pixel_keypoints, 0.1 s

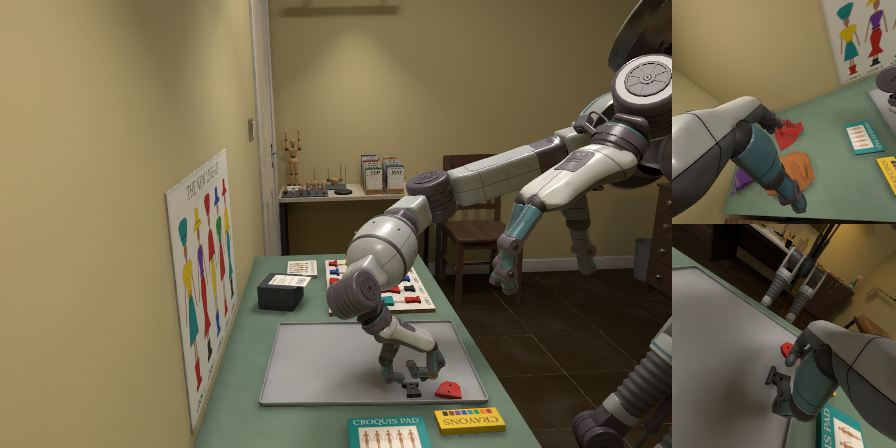R 163 339 1083, 6 96 28, 100 -7 2, 16, tips 24 32 133, 26 84 135, 9 54 93. L 282 60 679, 0 97 25, 93 -9 35, 119, tips 22 14 152, 30 -130 154, 6 -130 154. Base. Camera 645, -2 -96 -26

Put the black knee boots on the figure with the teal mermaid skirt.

R574664502564741502584739502t500499500i500500500m500500500 L718432501747555501666574501 B500500500
